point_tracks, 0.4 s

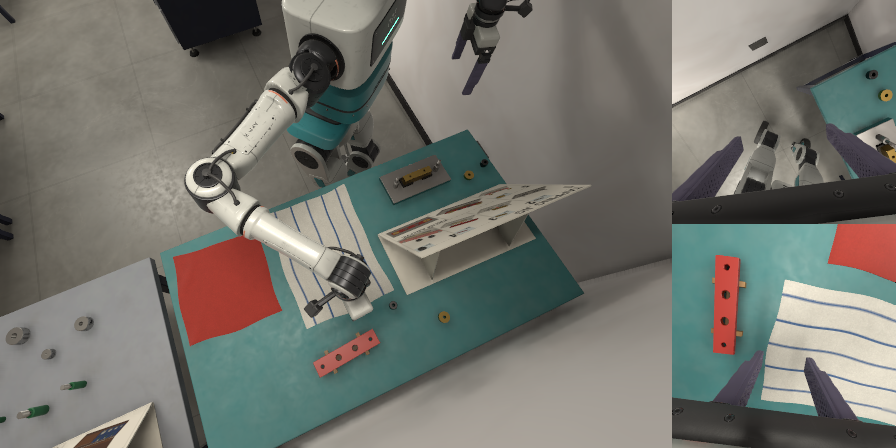R 30 181 804, 3 34 94, -45 -83 32, 64. L 374 -450 951, 2 35 94, 9 93 -35, 128. Base. Camera 1758, -2 -35 -94
0: (347.3, 287.8, 0.691)
1: (354.7, 310.4, 0.791)
2: (339.3, 280.2, 0.817)
10: (476.9, 34.9, 0.839)
11: (466.9, 90.9, 0.925)
12: (455.4, 52.9, 0.977)
base: (0.000, 0.000, 0.000)

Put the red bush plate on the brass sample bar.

0: (349.2, 334.8, 0.661)
1: (357.2, 353.6, 0.759)
2: (339.8, 319.5, 0.787)
10: (476.9, 35.0, 0.839)
11: (466.9, 91.0, 0.925)
12: (455.5, 52.9, 0.977)
